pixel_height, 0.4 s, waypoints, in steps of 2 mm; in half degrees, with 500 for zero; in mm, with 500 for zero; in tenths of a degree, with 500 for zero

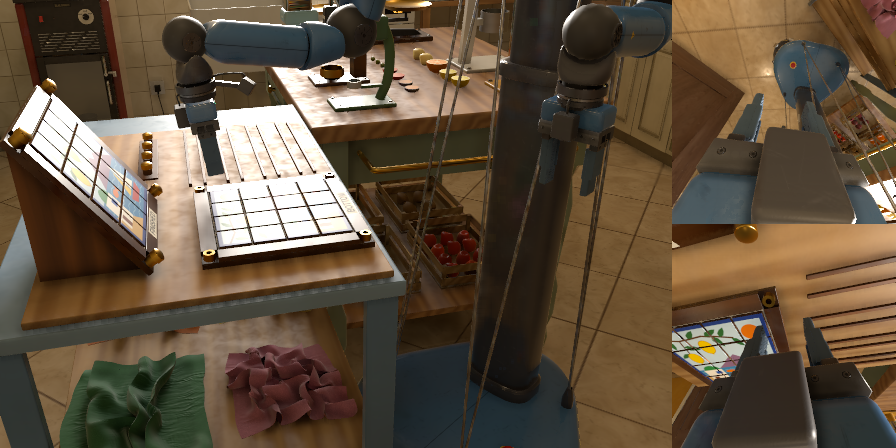R -230 444 1105, 11 99 2, -23 1 97, 53. L 351 405 916, 0 100 0, -70 0 71, 56. Base. Camera 1399, -1 46 89, 100 1 0

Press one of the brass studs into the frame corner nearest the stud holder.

R151150474498500511500 L566179497 B500500500
